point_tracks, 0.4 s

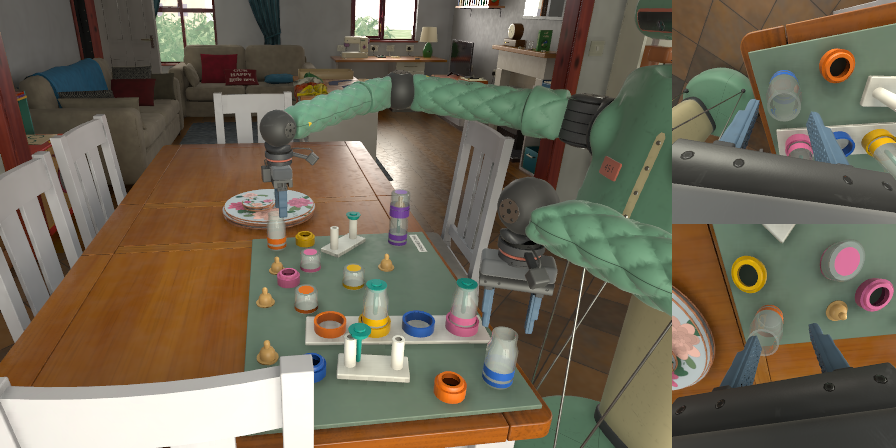R -142 -42 1265, -1 92 40, 25 39 -89, 58. L 288 164 819, -1 91 40, -96 -12 24, 58. Base. Camera 1393, 1 -91 -40
0: (278.4, 162.3, 1.217)
1: (278.0, 201.7, 1.299)
2: (282.4, 212.5, 1.230)
10: (517.8, 257.0, 0.770)
11: (482.4, 316.5, 0.828)
12: (530.8, 324.2, 0.809)
base: (0.000, 0.000, 0.000)

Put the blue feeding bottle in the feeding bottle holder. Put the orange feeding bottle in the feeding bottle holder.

0: (272.9, 160.4, 1.243)
1: (272.7, 199.1, 1.326)
2: (276.8, 209.6, 1.257)
10: (517.7, 256.9, 0.770)
11: (482.3, 316.4, 0.828)
12: (530.8, 324.0, 0.810)
